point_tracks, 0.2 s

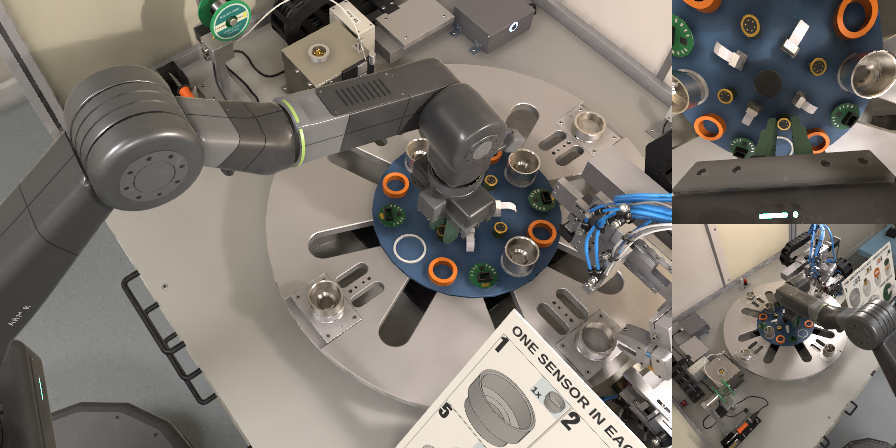R 154 5 975, 3 51 86, 59 69 -43, 18. Base. Camera 877, -3 -51 -86
0: (453.0, 178.8, 0.872)
1: (434.6, 217.5, 0.983)
2: (451.9, 235.6, 0.967)
base: (0.000, 0.000, 0.000)

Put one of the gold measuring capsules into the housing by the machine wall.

0: (453.7, 171.2, 0.855)
1: (439.0, 215.5, 0.963)
2: (448.4, 225.3, 0.954)
